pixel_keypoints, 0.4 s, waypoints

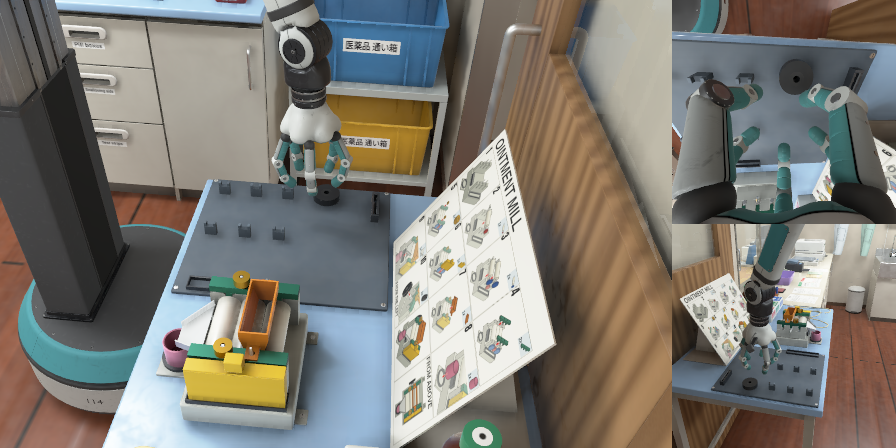R -41 -89 1143, 3 80 59, 56 48 -68, 74, tips 0 -52 147, 40 -13 147, 25 34 147, -24 34 147, -39 -13 147. Base. Camera 776, 4 -75 -66

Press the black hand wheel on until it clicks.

R486341542477411534501437545t500509500i495502499m497496499r503496499l505501499 B500500500
